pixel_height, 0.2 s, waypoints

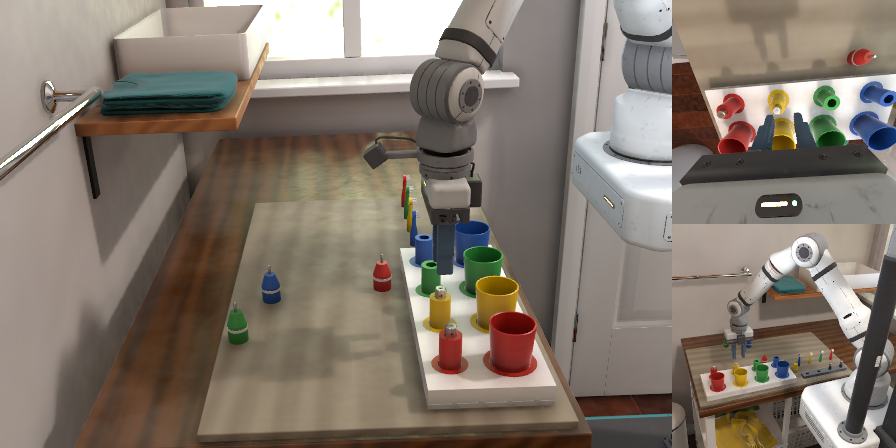R 123 438 886, 0 100 0, -1 0 100, 28. Base. Camera 570, -2 40 92, 100 4 0

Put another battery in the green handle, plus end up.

R444233149500500500503 B500500500
